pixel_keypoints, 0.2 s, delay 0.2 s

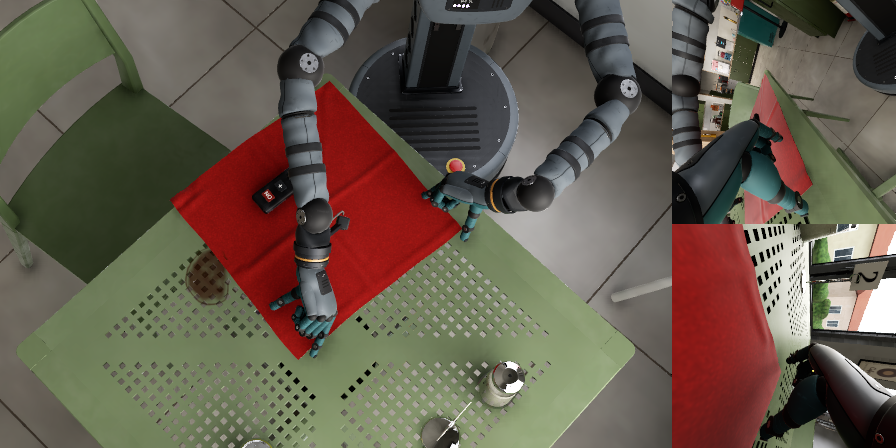R -73 187 1808, -57 66 49, 64 73 -23, 68, tips 15 -9 124, 15 103 125, 7 44 74, -10 40 66, -21 39 60. L 204 -20 1888, -40 58 71, 64 73 -23, 66, tips 15 10 124, 15 -99 126, 6 -43 74, -10 -40 66, -21 -39 59. Camera 2541, 2 -33 -94

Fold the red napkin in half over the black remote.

R495589501443626500472677501t500500500i500499500m500500500r500500500l500500500 L637422501621507500589455501t500500500i500496498m500500500r501500499l500500500
